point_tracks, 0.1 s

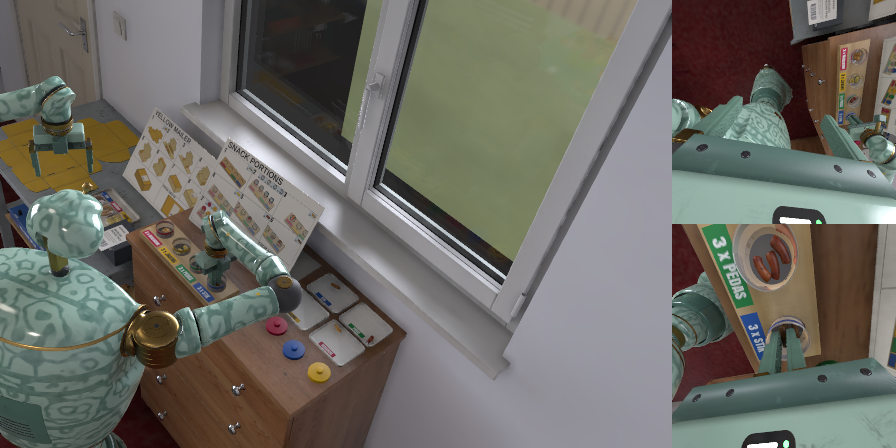R -347 162 1887, -16 74 65, 72 -37 59, 9. L -678 -138 1639, -16 74 65, 94 -10 34, 110. Base. Camera 2404, 16 -74 -65
0: (215.9, 249.6, 1.809)
1: (210.0, 281.6, 1.879)
2: (218.3, 277.5, 1.896)
10: (57.5, 127.6, 1.561)
11: (90.9, 166.1, 1.661)
12: (34.8, 169.8, 1.617)
base: (0.000, 0.000, 0.000)

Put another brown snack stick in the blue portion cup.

0: (215.8, 249.7, 1.809)
1: (210.0, 281.6, 1.879)
2: (218.0, 277.5, 1.895)
10: (57.5, 127.6, 1.561)
11: (90.9, 166.1, 1.661)
12: (34.9, 169.8, 1.617)
